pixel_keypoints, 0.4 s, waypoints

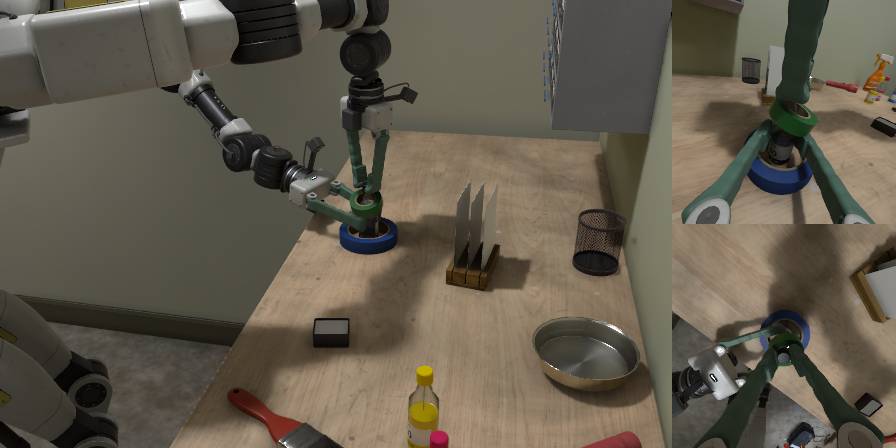R 59 -78 1333, 3 89 46, 62 34 -71, 18. L 60 -13 1370, 77 43 -47, -62 37 -69, 34. Camera 670, -3 -89 -46

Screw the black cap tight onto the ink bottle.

R529349500530434501529444500 L483451500522495501537481498
